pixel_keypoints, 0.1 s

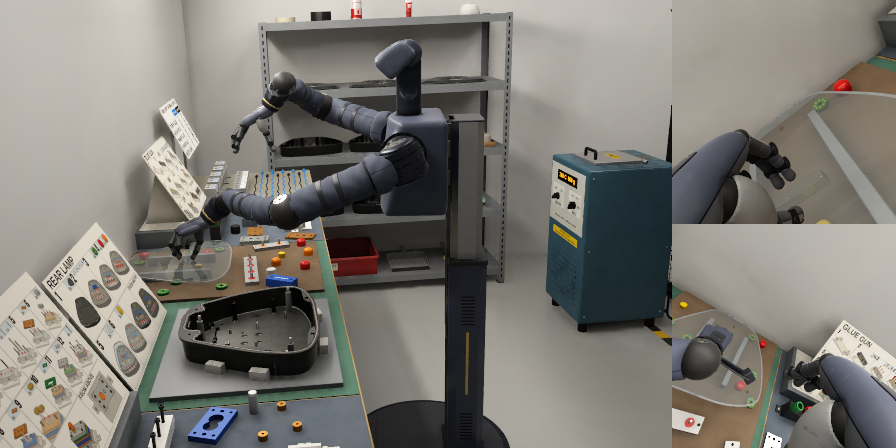R -253 -232 2087, 4 96 29, -100 2 9, 96, tips 15 -12 123, 21 106 124, 4 106 125, -13 107 122, -28 104 102. L -459 95 2065, -15 95 27, 99 12 12, 25, tips 15 -27 124, 24 -66 125, 6 -66 125, -10 -40 66, -21 -39 60. Base. Camera 734, -4 -96 -29

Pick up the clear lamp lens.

R415329500 L354490500360548501342544500t500500500i500500500m501500500r500500499l500500499 B500500500
